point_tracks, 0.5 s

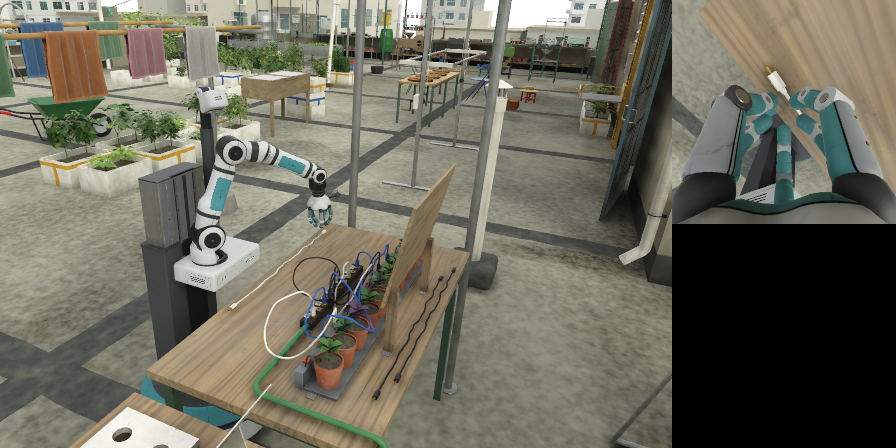R -72 -7 2288, 4 84 54, -42 50 -76, 31, tips 0 -24 147, 22 -7 146, 14 19 146, -14 19 147, -22 -7 146. Base. Camera 983, 3 -92 -40
0: (317.8, 199.0, 2.223)
1: (321.8, 218.8, 2.307)
2: (316.9, 224.4, 2.268)
3: (0.000, -0.024, 0.147)
4: (0.022, -0.007, 0.146)
5: (0.014, 0.019, 0.146)
6: (-0.014, 0.019, 0.147)
7: (-0.022, -0.007, 0.146)
base: (0.000, 0.000, 0.000)

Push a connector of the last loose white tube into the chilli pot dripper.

0: (318.0, 200.3, 2.225)
1: (321.9, 220.1, 2.309)
2: (317.0, 225.7, 2.270)
4: (0.023, -0.007, 0.146)
6: (-0.014, 0.019, 0.146)
